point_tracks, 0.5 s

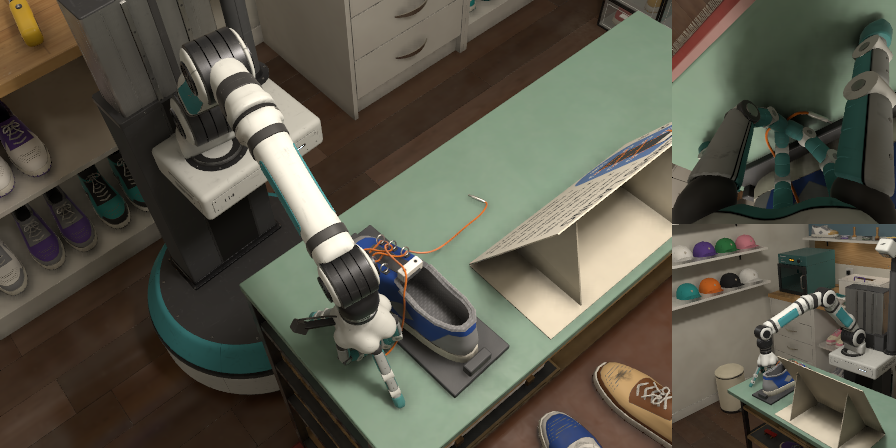R 58 205 1212, 16 53 83, 74 -62 25, 0, tips 0 -7 135, 106 -33 135, 5 3 136, -6 3 137, -103 -32 138. Base. Camera 1114, -8 -58 -81
0: (360.1, 315.4, 1.112)
1: (365.2, 349.6, 1.210)
2: (373.9, 341.6, 1.215)
3: (0.000, -0.007, 0.135)
4: (0.106, -0.033, 0.135)
5: (0.005, 0.003, 0.136)
6: (-0.006, 0.003, 0.137)
7: (-0.103, -0.032, 0.138)
base: (0.000, 0.000, 0.000)

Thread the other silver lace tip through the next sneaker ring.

0: (352.1, 330.2, 1.090)
1: (353.7, 368.3, 1.184)
2: (363.6, 360.9, 1.190)
3: (0.000, 0.004, 0.125)
4: (0.097, -0.032, 0.141)
5: (-0.004, -0.005, 0.127)
6: (0.003, -0.004, 0.128)
7: (-0.100, -0.032, 0.140)
